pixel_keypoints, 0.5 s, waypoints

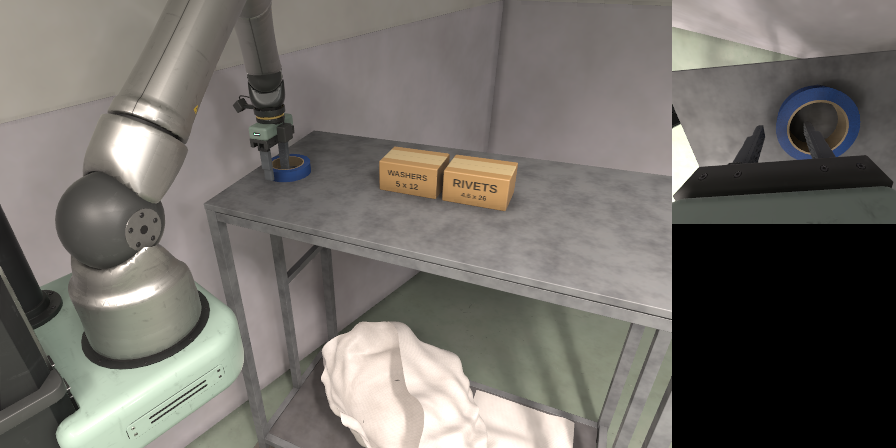R -139 -128 1133, 6 86 51, 46 -47 75, 56. Base. Camera 487, -6 -86 -51

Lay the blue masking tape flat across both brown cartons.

R435350505437428518445418491 B500500500
